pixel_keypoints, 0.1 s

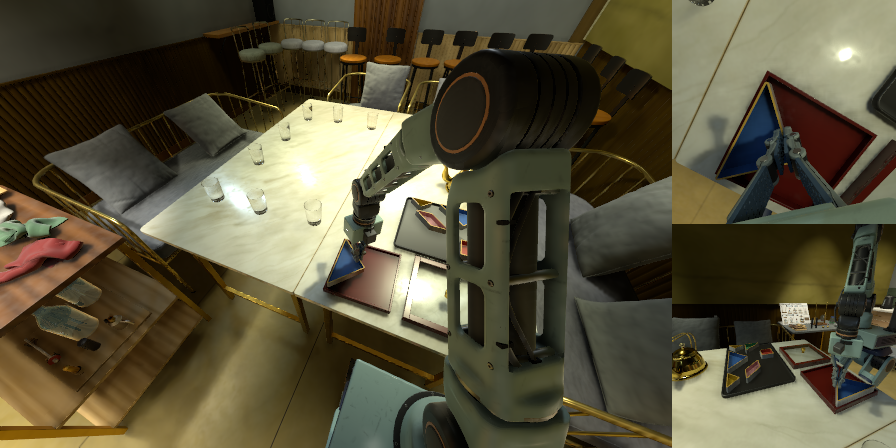R 74 107 751, -2 67 74, 91 -30 30, 2. Base. Camera 677, 0 -67 -74

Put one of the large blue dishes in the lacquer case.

R524513508519548509522545505 B500500500
